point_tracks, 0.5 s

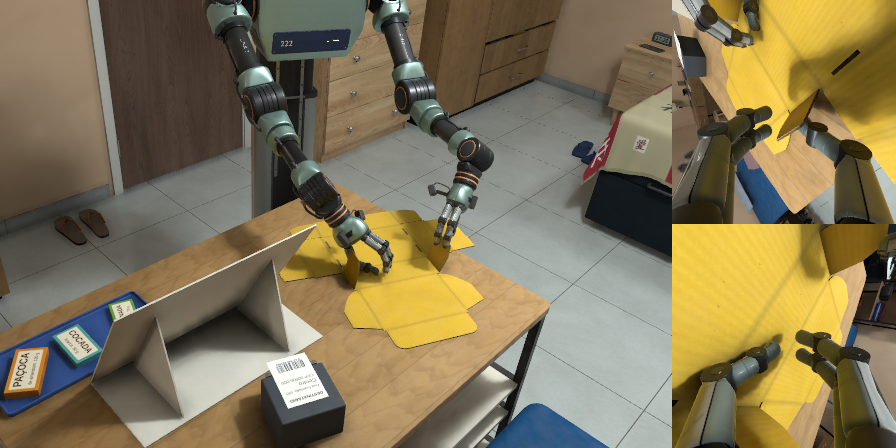R 101 105 1536, 61 77 20, 71 -41 -57, 16, tips 0 -12 142, 12 21 147, -12 21 147. L 261 44 1574, -36 92 -14, 27 25 93, 26, tips 0 23 146, 12 -21 147, -12 -21 147. Base. Camera 955, 7 -83 -56
0: (347.0, 228.7, 1.511)
1: (372.0, 270.1, 1.546)
2: (383.3, 264.4, 1.525)
3: (0.000, -0.012, 0.142)
4: (0.012, 0.021, 0.147)
5: (-0.012, 0.021, 0.147)
10: (459.0, 196.2, 1.591)
11: (443.4, 243.3, 1.596)
12: (441.3, 239.1, 1.552)
13: (0.000, 0.023, 0.146)
14: (0.012, -0.021, 0.147)
15: (-0.012, -0.021, 0.147)
base: (0.000, 0.000, 0.000)

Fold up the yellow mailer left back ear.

0: (346.3, 231.7, 1.517)
1: (367.0, 274.8, 1.560)
2: (386.8, 265.0, 1.524)
3: (0.000, -0.040, 0.148)
10: (440.2, 197.8, 1.569)
11: (424.3, 245.6, 1.573)
12: (421.7, 241.3, 1.530)
13: (0.000, 0.022, 0.146)
base: (0.000, 0.000, 0.001)
